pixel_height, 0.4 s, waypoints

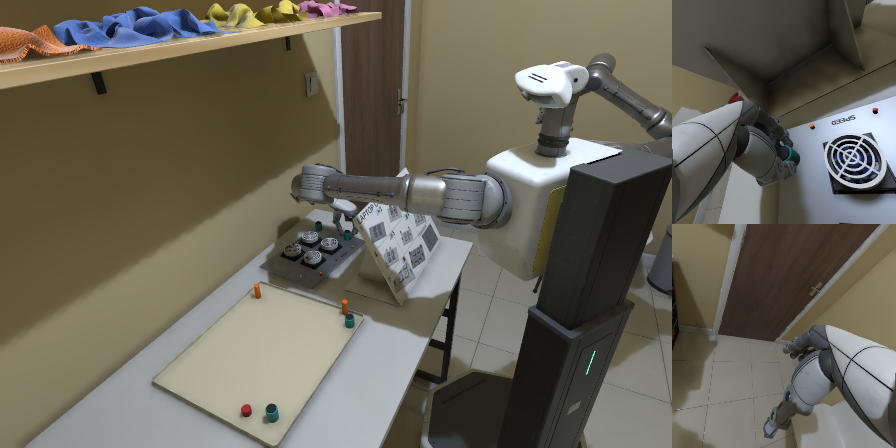R 782 457 1490, 0 100 0, -46 0 89, 104, tips 9 -10 133, 25 112 135, 7 113 135, -11 113 131. L 6 780 1309, 1 100 1, -97 1 24, 19, tips 16 -32 134, 26 -67 135, 6 -68 135, -11 -44 66. Base. Camera 819, -2 49 87, 100 5 0

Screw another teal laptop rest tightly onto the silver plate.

R553123361500500500500 L346232039499597501485t501484496i499508498m500506497r500499496 B500500500
